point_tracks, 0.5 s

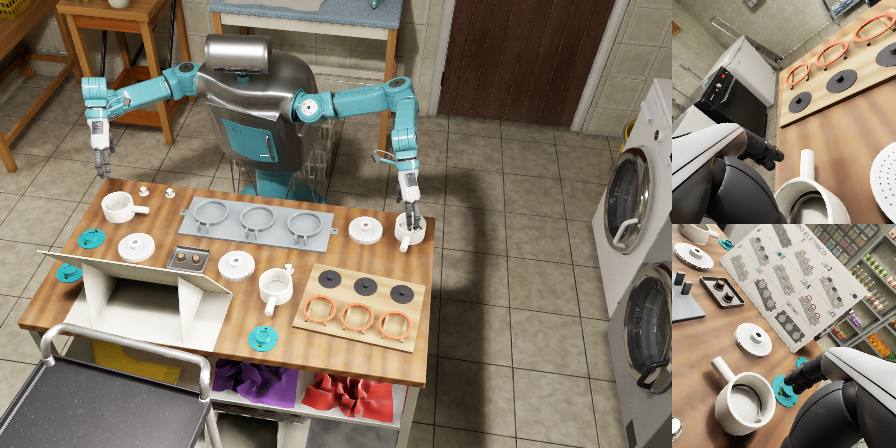R -696 -191 1931, -2 69 72, 7 72 -69, 96, tips 15 -12 123, 21 106 124, 4 106 125. L 207 -33 1886, -2 70 72, -27 -70 67, 96, tips 15 12 123, 21 -106 124, 4 -106 125. Base. Camera 1418, 2 -70 -72
0: (98.6, 129.6, 1.844)
1: (111.6, 148.9, 1.971)
2: (104.9, 173.5, 1.891)
3: (0.015, -0.012, 0.123)
4: (0.021, 0.106, 0.124)
5: (0.004, 0.106, 0.125)
10: (408.3, 182.4, 1.799)
11: (397.6, 199.1, 1.924)
12: (410.7, 225.6, 1.847)
13: (0.015, 0.012, 0.123)
14: (0.021, -0.106, 0.124)
15: (0.004, -0.106, 0.125)
base: (0.000, 0.000, 0.000)

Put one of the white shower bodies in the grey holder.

0: (98.6, 129.7, 1.844)
1: (111.6, 149.0, 1.971)
2: (104.9, 173.6, 1.891)
10: (415.6, 186.4, 1.813)
11: (402.0, 203.6, 1.935)
12: (420.5, 228.7, 1.862)
